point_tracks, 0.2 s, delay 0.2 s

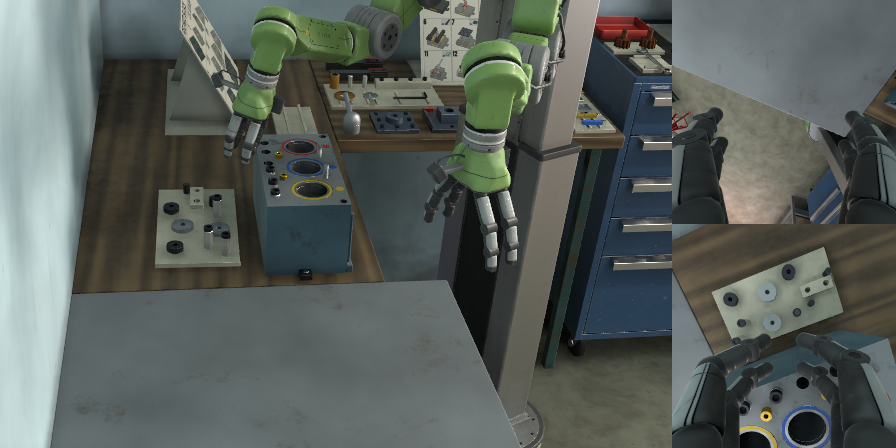R -183 -143 1856, -29 79 53, 20 -49 85, 26, tips 18 -21 147, 18 21 146, -18 22 147, -18 -21 147. L 196 16 1422, -6 86 51, -52 -46 72, 126, tips 18 74 147, 18 -74 147, -18 -74 147, -18 74 147. Base. Camera 1017, 6 -86 -51
0: (255.5, 94.9, 1.793)
1: (236.5, 153.9, 1.837)
2: (243.2, 143.7, 1.876)
3: (0.018, -0.021, 0.147)
4: (0.018, 0.021, 0.146)
5: (-0.018, 0.022, 0.147)
6: (-0.018, -0.021, 0.147)
10: (478.9, 161.5, 1.360)
11: (438.3, 211.4, 1.474)
12: (499.8, 258.1, 1.369)
13: (0.018, 0.074, 0.147)
14: (0.018, -0.074, 0.147)
15: (-0.018, -0.074, 0.147)
16: (-0.018, 0.074, 0.147)
base: (0.000, 0.000, 0.000)

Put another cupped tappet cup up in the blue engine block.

0: (228.7, 120.6, 1.856)
1: (210.5, 177.0, 1.899)
2: (217.1, 166.7, 1.938)
3: (0.018, -0.020, 0.147)
4: (0.018, 0.022, 0.147)
5: (-0.018, 0.021, 0.146)
6: (-0.018, -0.022, 0.147)
10: (478.7, 161.6, 1.360)
11: (438.2, 211.5, 1.474)
12: (499.6, 258.1, 1.369)
